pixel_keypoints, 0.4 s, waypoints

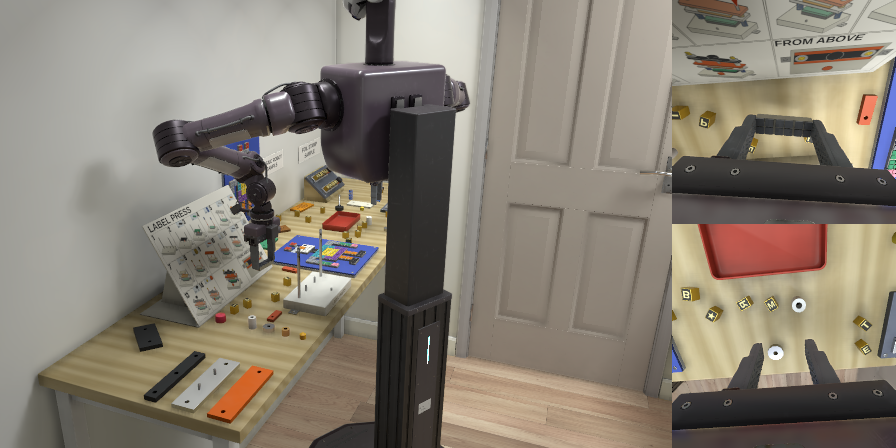R 148 -91 2198, -1 94 34, 37 -31 88, 47. L -208 106 1721, -1 94 34, 51 -29 81, 63. Base. Camera 766, 1 -94 -34

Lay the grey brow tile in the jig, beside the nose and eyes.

R540414500 L445471579452520575439532580 B500500500
